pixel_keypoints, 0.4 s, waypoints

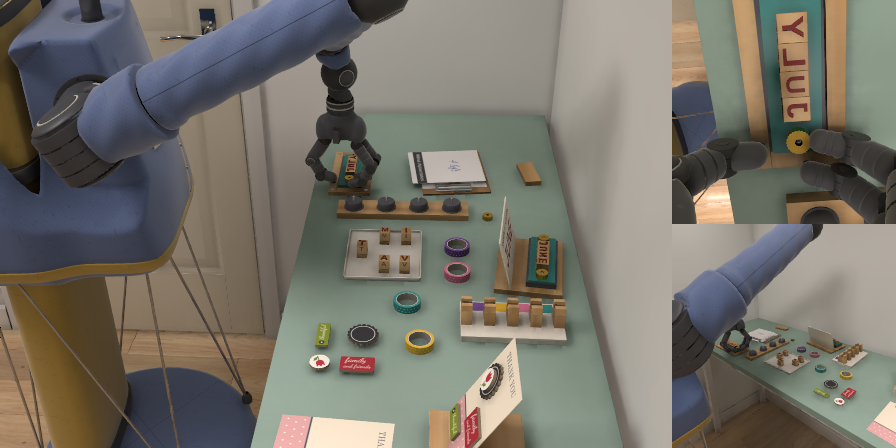R 16 -94 1956, 4 85 53, 97 10 -22, 31, tips 0 -26 158, 15 31 162, -15 25 160. Base. Camera 985, -4 -85 -53

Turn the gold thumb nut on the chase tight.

R510369494502440493521442494t500499500i500492497m500500500 B500500500
